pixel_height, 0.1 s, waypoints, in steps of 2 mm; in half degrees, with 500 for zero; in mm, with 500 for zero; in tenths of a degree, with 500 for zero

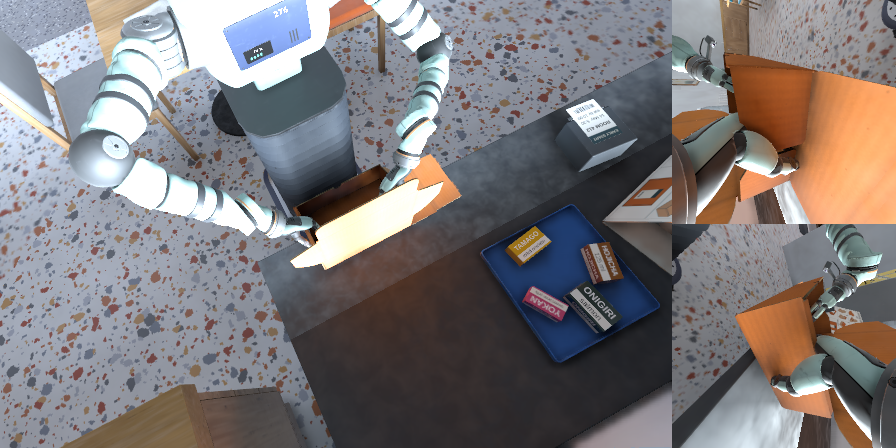R -169 879 311, 20 90 -40, 89 0 45, 5, tips 14 37 104, 18 54 105, 3 54 105. L 56 890 410, 30 80 -52, 91 -7 40, 18, tips 11 -28 105, 18 -38 96, 4 -80 105. Base. Camera 1682, -11 92 38, 99 12 0

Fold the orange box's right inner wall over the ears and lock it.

R311245397498498497503t499490499i501494499m500492500 L399207392500501498486t507488497i499506497m501501500 B500499500
